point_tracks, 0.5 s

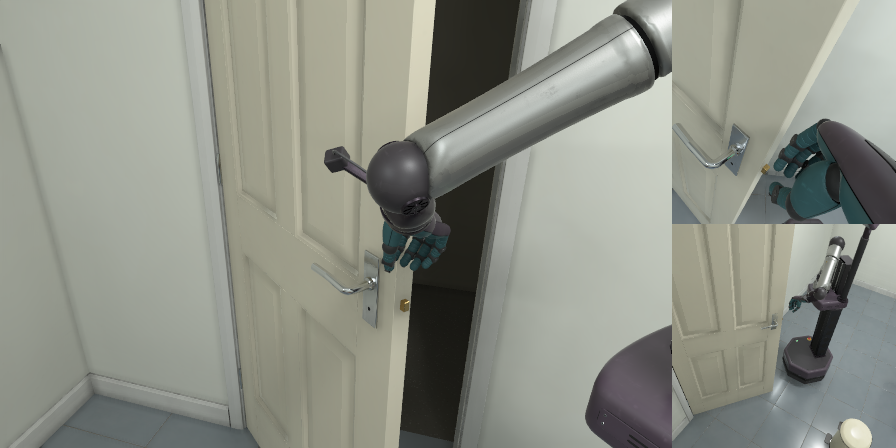R 89 55 707, -18 77 62, 59 -42 69, 12, tips 15 34 123, 21 61 125, 4 61 125, -12 62 122, -28 64 109. Camera 1467, 0 -91 -41
0: (416.1, 195.5, 0.633)
1: (388.3, 264.3, 0.696)
2: (398.9, 254.2, 0.718)
3: (0.015, 0.034, 0.123)
4: (0.021, 0.061, 0.125)
5: (0.004, 0.061, 0.125)
6: (-0.012, 0.062, 0.122)
7: (-0.028, 0.064, 0.109)

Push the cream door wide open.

0: (490.1, 161.2, 0.686)
1: (441.8, 219.6, 0.751)
2: (446.1, 208.8, 0.777)
3: (0.015, 0.032, 0.124)
4: (0.021, 0.062, 0.125)
